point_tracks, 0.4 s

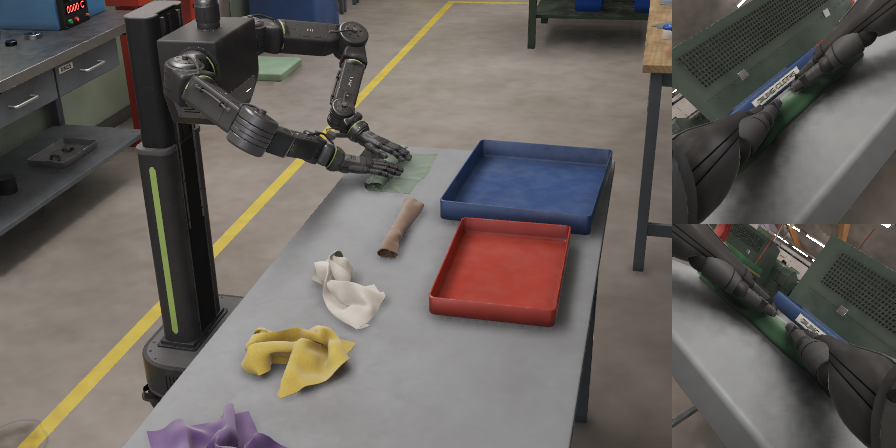R 93 -100 2453, 40 77 50, 92 -35 -19, 24, tips 47 88 62, 22 120 82, 3 129 86, -15 122 82, -34 103 71. L 126 -145 2546, 26 96 11, -75 13 64, 23, tips 47 -88 61, 22 -119 82, 3 -128 85, -14 -121 82, -34 -104 71. Base. Camera 1757, -5 -90 -43
0: (352.6, 147.8, 2.393)
1: (362.8, 187.8, 2.457)
2: (378.3, 181.8, 2.449)
3: (0.047, 0.088, 0.062)
4: (0.022, 0.120, 0.082)
5: (0.003, 0.129, 0.086)
6: (-0.015, 0.122, 0.082)
7: (-0.034, 0.103, 0.071)
10: (369.7, 126.9, 2.532)
11: (375.0, 171.0, 2.560)
12: (387.5, 168.3, 2.532)
13: (0.047, -0.088, 0.061)
14: (0.022, -0.119, 0.082)
15: (0.003, -0.128, 0.085)
16: (-0.014, -0.121, 0.082)
17: (-0.034, -0.104, 0.071)
base: (0.000, 0.000, 0.000)

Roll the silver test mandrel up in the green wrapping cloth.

0: (365.3, 149.2, 2.384)
1: (374.9, 189.5, 2.448)
2: (390.9, 183.3, 2.439)
3: (0.046, 0.087, 0.063)
4: (0.022, 0.120, 0.081)
6: (-0.015, 0.121, 0.082)
7: (-0.034, 0.104, 0.072)
10: (381.7, 128.3, 2.523)
11: (386.6, 172.6, 2.551)
12: (399.7, 169.8, 2.522)
13: (0.046, -0.087, 0.063)
14: (0.022, -0.120, 0.082)
15: (0.003, -0.129, 0.085)
16: (-0.015, -0.122, 0.081)
17: (-0.034, -0.103, 0.071)
